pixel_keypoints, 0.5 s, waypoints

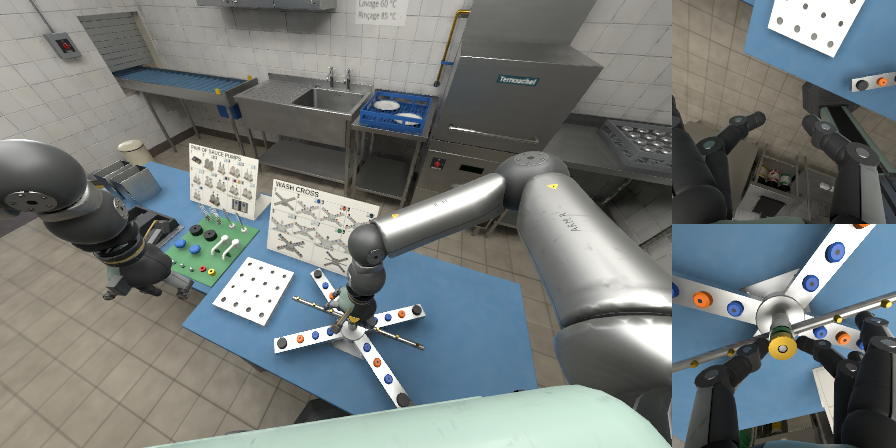R 48 257 621, -5 66 75, -82 -46 35, 27, tips 0 -24 145, 23 78 145, 0 20 147, -23 78 145. L -356 145 476, -9 67 74, 99 11 2, 38, tips 0 29 145, 23 -102 129, 0 -27 146, -23 -102 130. Base. Head -7 47. Camera 782, 0 -68 -73

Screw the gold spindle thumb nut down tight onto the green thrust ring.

R522605511526628531508643469t500495499i500521488m500506500r500518490 L301554500t500500500i500500500m500500500r500498499 B500500500
